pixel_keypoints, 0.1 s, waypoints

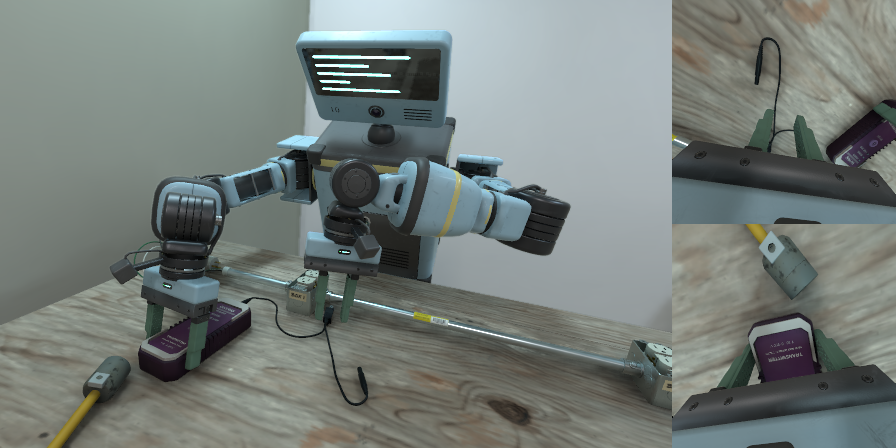R -253 194 553, -16 98 9, -89 -19 41, 78. L -6 140 569, -15 97 18, -98 -13 -13, 30. Base. Camera 379, 7 -96 -27

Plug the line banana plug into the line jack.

R345575497357701503317673496 L524531465502646451533645461 B499500500
